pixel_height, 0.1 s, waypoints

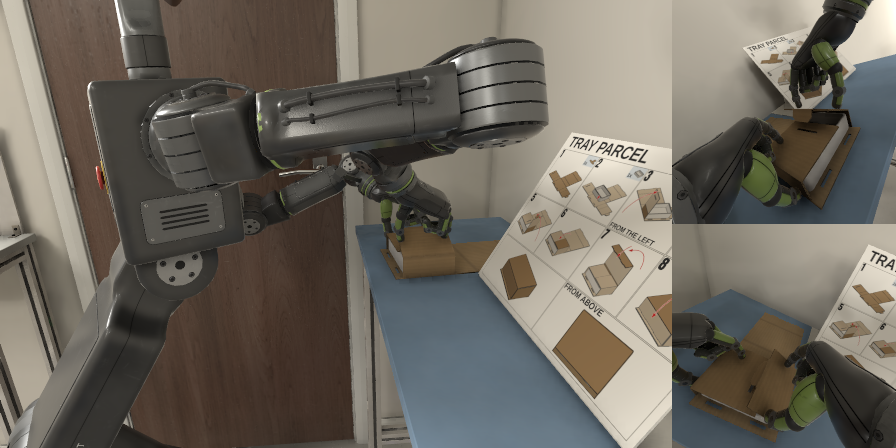R 157 276 770, -3 95 32, 100 0 8, 47, tips 15 4 123, 15 90 124, 6 44 74, -10 40 66, -21 39 60. L 146 317 883, 18 88 -43, -80 39 45, 47, tips 10 -4 124, 14 -89 124, 6 -44 75, -10 -41 66, -22 -39 60. Base. Camera 354, -2 30 95, 100 5 0

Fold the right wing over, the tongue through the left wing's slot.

R421236071500500500499t500500501i500499500m500500500r500500500l500500500 L407236032501497503486t501499499i500510500m500501500r500500500l500500500 B500500500
